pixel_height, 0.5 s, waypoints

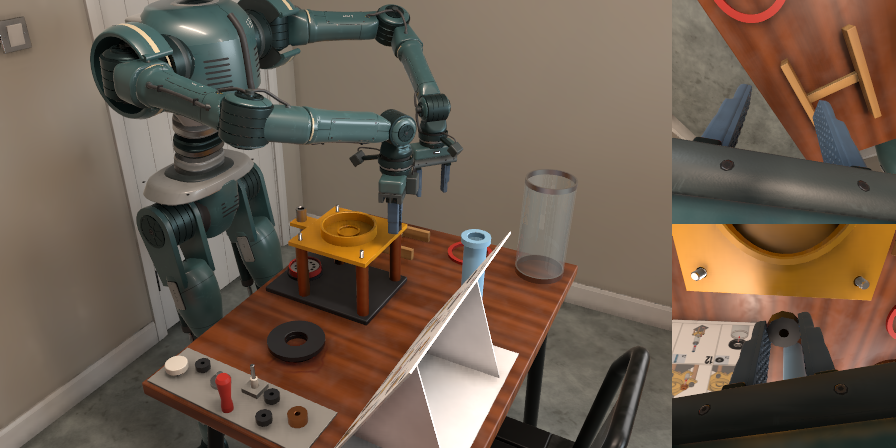R 100 617 1135, 0 100 0, 27 0 96, 27. L 212 667 1402, 0 100 0, -96 1 -29, 58. Base. Camera 818, -2 47 88, 100 4 0

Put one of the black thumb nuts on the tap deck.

R395206202500432500489 L430188152 B500500500
